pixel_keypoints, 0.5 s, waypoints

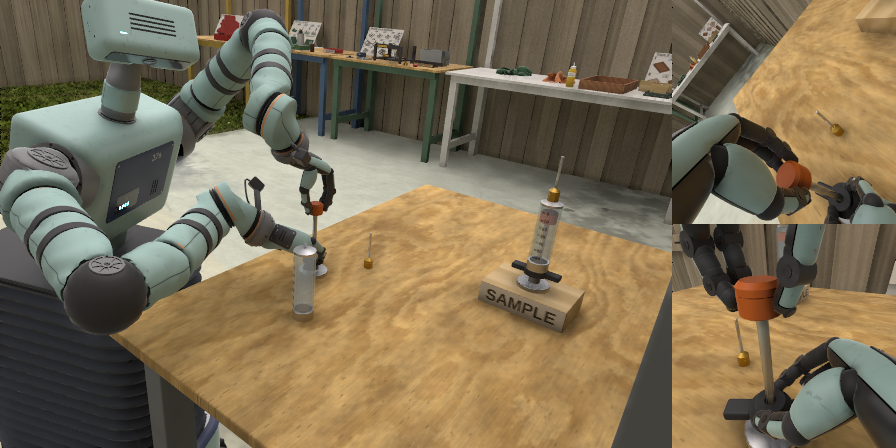R -45 58 972, 33 41 85, 86 24 -45, 13, tips 16 21 104, 16 56 106, 5 38 53. L -37 -32 939, -5 92 39, -69 25 -68, 20, tips 13 -23 104, 20 -56 105, 5 -56 106. Base. Camera 480, 5 -92 -39

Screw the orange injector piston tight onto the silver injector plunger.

R449508502471545499480549505t499520493i500478491m500500500 L482377501472472515485473487t500488496i499505499m500508498 B500500500
